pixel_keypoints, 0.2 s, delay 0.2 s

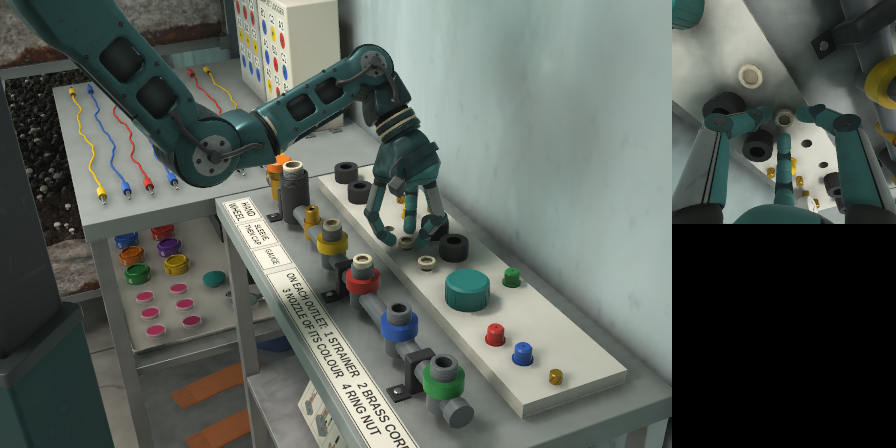R 105 13 1125, 5 88 48, -74 -29 61, 34, tips 0 -25 153, 22 13 152, -22 12 153. Base. Camera 1468, -5 -87 -48

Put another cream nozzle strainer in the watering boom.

R569411504585529503555512505t500500500i500500500m500500500 B500500500
